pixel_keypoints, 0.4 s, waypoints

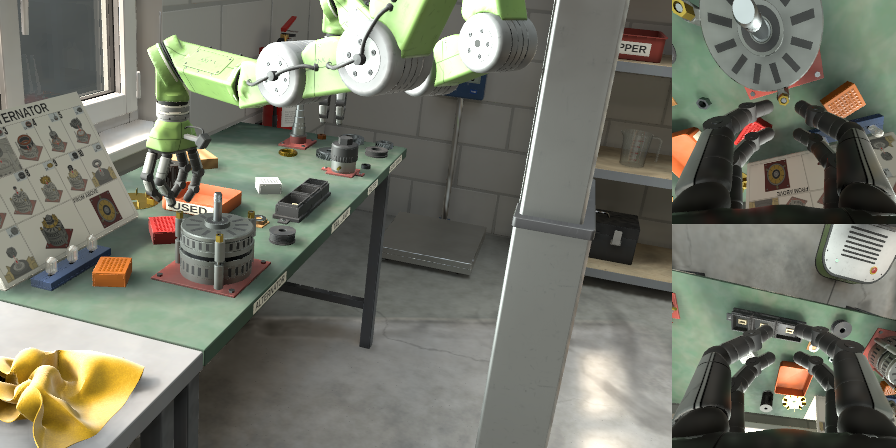R -8 -245 1685, -7 93 36, -8 35 -93, 23, tips 18 -19 146, 18 20 147, -18 19 146, -18 -19 147. L -311 -55 1409, -8 93 35, -59 24 -77, 23, tips 18 19 147, 18 -20 146, -18 -19 146, -18 19 146. Base. Camera 614, 8 -93 -36

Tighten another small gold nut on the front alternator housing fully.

R499260500496336502495343498t500500500i500500500m500499500r500500500 L337361499328457498347449501i500500500m500500500r500500500 B500500500
